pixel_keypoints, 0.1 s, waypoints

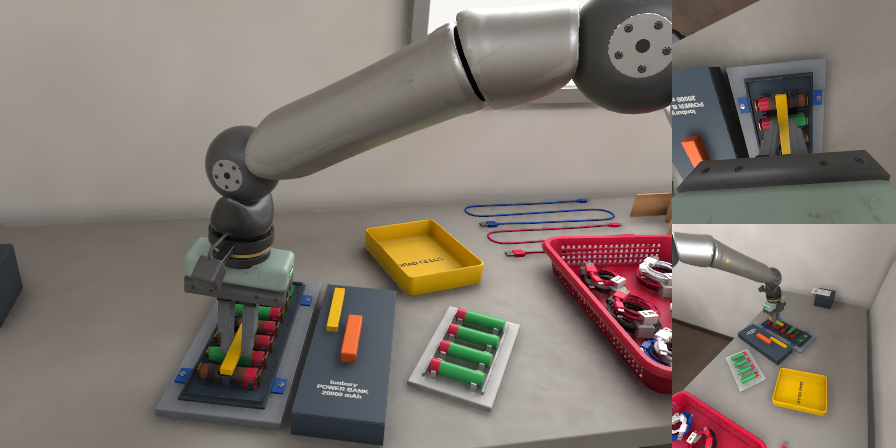R -115 138 705, -10 89 44, -99 -15 7, 13. Camera 1301, 3 -90 -43

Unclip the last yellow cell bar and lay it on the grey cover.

R406546502410680503394675502
